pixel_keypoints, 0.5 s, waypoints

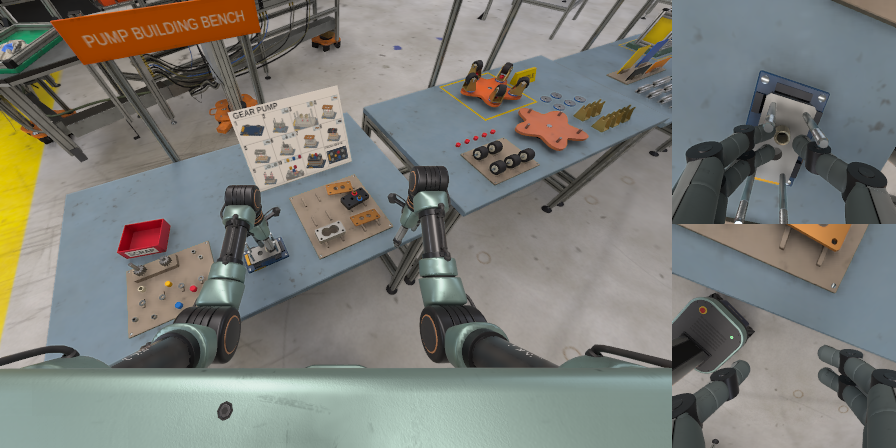R 209 32 765, 0 55 83, 63 -65 43, 63, tips 0 -40 145, 12 39 147, -12 40 146. L -228 70 823, 2 57 82, 66 61 -44, 15, tips 0 17 145, 12 -16 147, -12 -16 147. Base. Head 0 56. Camera 777, 0 -55 -83

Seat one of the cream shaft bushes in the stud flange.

R577479500559530498575500503t500500500i500501500m500500500 L420499500432534504428527496t500491501i500509500m500510500 B500500500 E501500
